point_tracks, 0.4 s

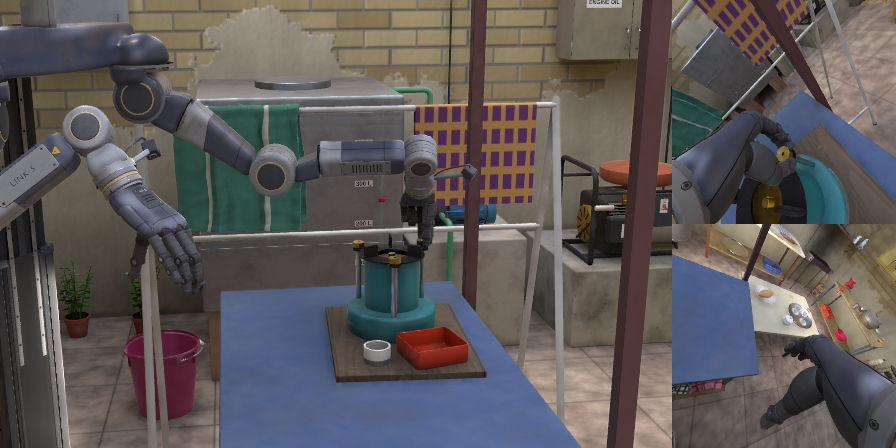R -250 77 1289, 0 97 26, 88 12 -46, 96, tips 15 -12 123, 21 106 124, 4 106 125, -13 107 122, -28 104 102. L 196 34 1934, 1 97 26, -7 26 -96, 16, tips 17 -32 123, 25 -58 126, 7 -68 127, -10 -43 56, -22 -42 51. Base. Camera 735, -1 -97 -26
0: (160.1, 196.0, 1.259)
1: (133.9, 270.1, 1.316)
2: (196.5, 281.7, 1.263)
3: (0.015, -0.012, 0.123)
4: (0.021, 0.106, 0.124)
5: (0.004, 0.106, 0.125)
6: (-0.013, 0.107, 0.122)
7: (-0.028, 0.104, 0.102)
10: (424.9, 185.4, 1.903)
11: (424.3, 241.0, 1.917)
12: (423.9, 236.4, 1.952)
13: (0.017, -0.032, 0.123)
14: (0.025, -0.058, 0.126)
15: (0.007, -0.068, 0.127)
16: (-0.010, -0.043, 0.056)
17: (-0.022, -0.042, 0.051)
base: (0.000, 0.000, 0.000)

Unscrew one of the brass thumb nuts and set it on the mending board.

0: (158.9, 196.0, 1.258)
1: (132.9, 270.2, 1.315)
2: (195.5, 281.7, 1.262)
10: (423.7, 185.9, 1.901)
11: (417.8, 242.3, 1.909)
12: (426.6, 236.5, 1.954)
13: (0.016, -0.025, 0.124)
14: (0.025, -0.071, 0.125)
15: (0.006, -0.072, 0.126)
16: (-0.010, -0.041, 0.060)
17: (-0.022, -0.040, 0.054)
